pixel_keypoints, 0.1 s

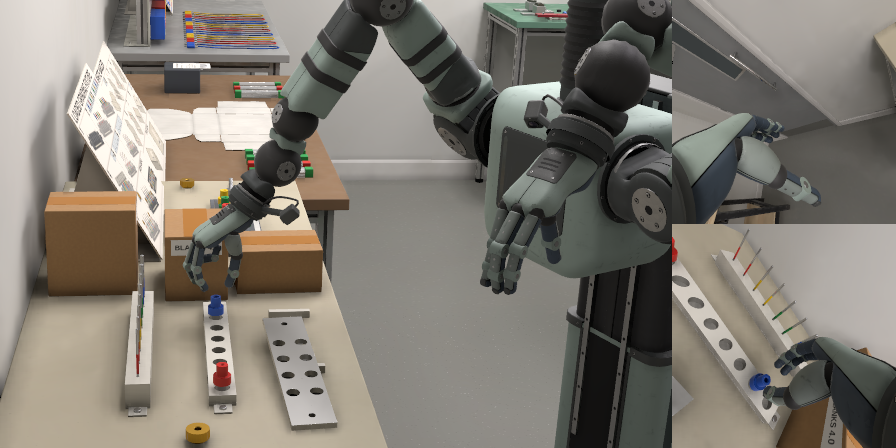R -180 86 1685, -3 94 33, -96 7 -29, 26, tips 12 20 105, 20 59 105, 5 59 105, -8 34 55. L 181 41 1082, -4 94 33, 72 -21 66, 81, tips 13 10 103, 18 -89 104, 3 -89 105, -11 -90 102. Base. Camera 718, 4 -94 -33

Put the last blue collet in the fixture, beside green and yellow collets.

R380487503391598502368601504t501505499i500495500m500495500r500500500 B500500500
